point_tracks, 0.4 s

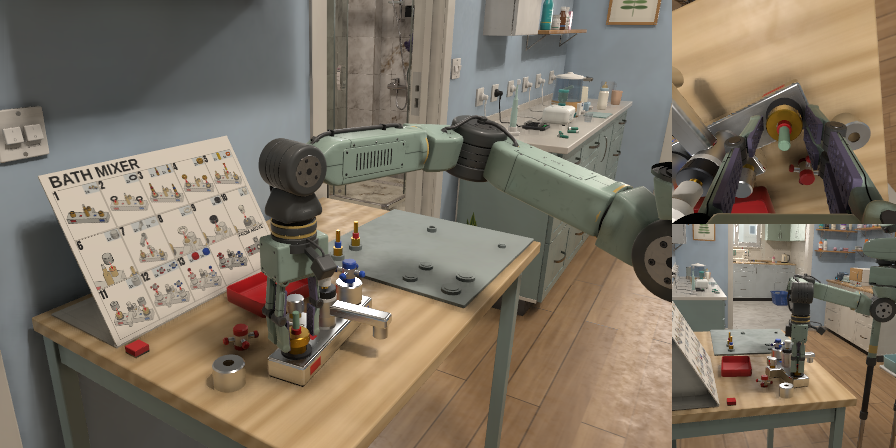R -59 154 820, -1 94 34, -80 20 -56, 46. Base. Camera 495, 0 -94 -34
0: (293.4, 252.7, 0.779)
1: (313.5, 320.9, 0.839)
2: (275.8, 334.6, 0.802)
base: (0.000, 0.000, 0.000)

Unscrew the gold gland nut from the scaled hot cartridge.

0: (293.4, 252.8, 0.779)
1: (310.6, 324.7, 0.828)
2: (279.4, 330.6, 0.812)
